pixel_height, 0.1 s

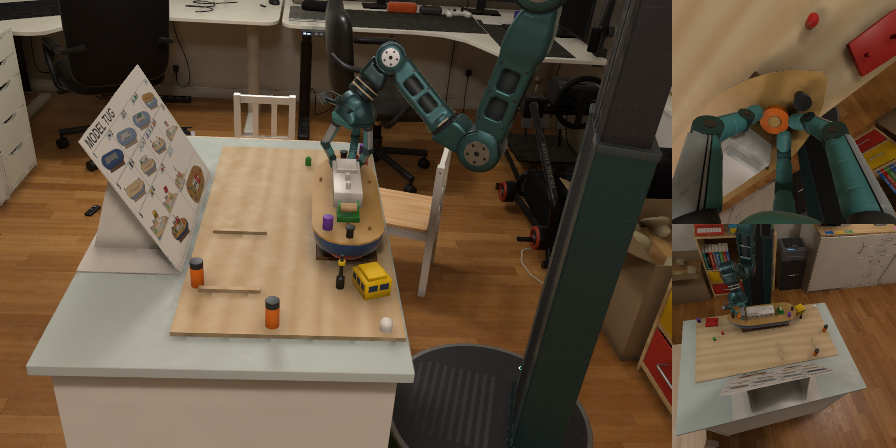R 68 618 1334, -1 100 3, 95 0 32, 27, tips 0 -37 154, 13 7 153, -12 7 152. Base. Camera 716, 3 51 86, 100 -6 0

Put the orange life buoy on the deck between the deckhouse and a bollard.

R349160098500500500485t500499500i499499499m499500500 B500500500
